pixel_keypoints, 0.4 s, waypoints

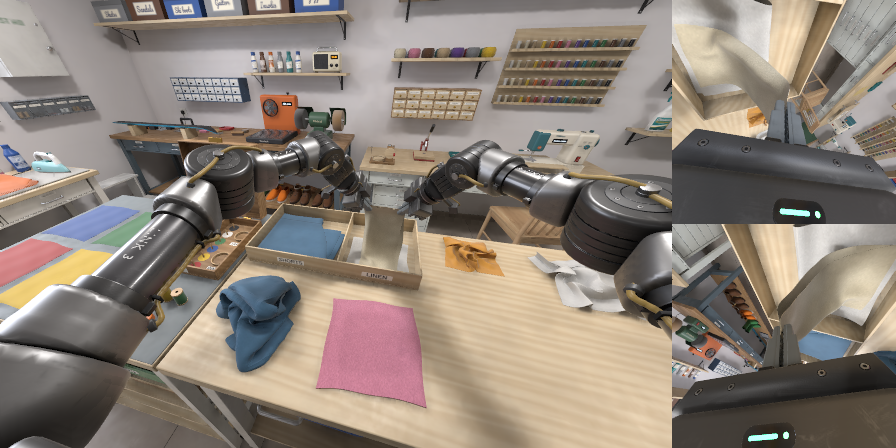R 214 -43 728, -30 31 90, -19 91 -37, 2. L 108 -58 749, 53 42 74, 20 -91 38, 2. Base. Camera 1451, 0 -82 -57

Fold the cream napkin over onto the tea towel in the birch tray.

R586468537564482532563488538 L514456532532476530531481537 B500500500
